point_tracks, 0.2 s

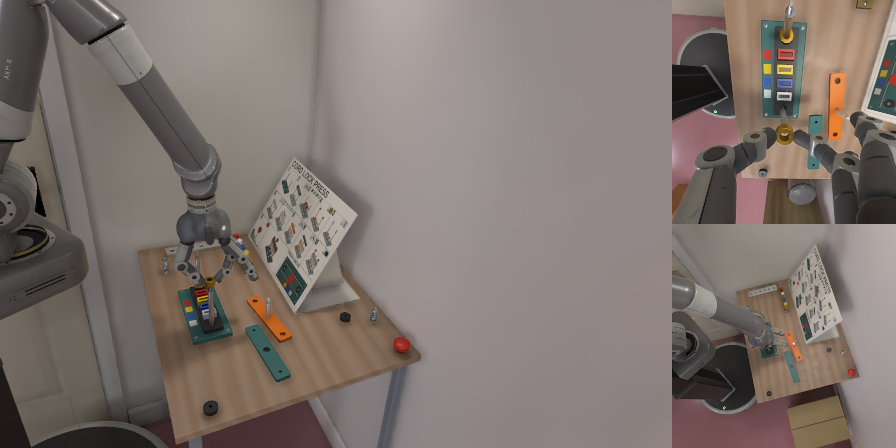R -295 120 1008, -6 89 46, 89 -16 42, 21, tips 0 -22 175, 30 95 177, 0 22 177, -30 97 176. Base. Camera 1543, 9 -88 -46
0: (203.3, 229.4, 0.953)
1: (198.6, 276.8, 1.000)
2: (216.4, 273.1, 1.017)
3: (0.000, -0.022, 0.175)
4: (0.030, 0.095, 0.177)
5: (0.000, 0.022, 0.177)
6: (-0.030, 0.097, 0.176)
base: (0.000, 0.000, 0.000)

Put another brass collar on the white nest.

0: (203.5, 231.3, 0.955)
1: (202.1, 277.8, 1.005)
2: (213.4, 275.4, 1.016)
3: (0.000, -0.008, 0.170)
4: (0.030, 0.095, 0.176)
5: (0.000, 0.002, 0.169)
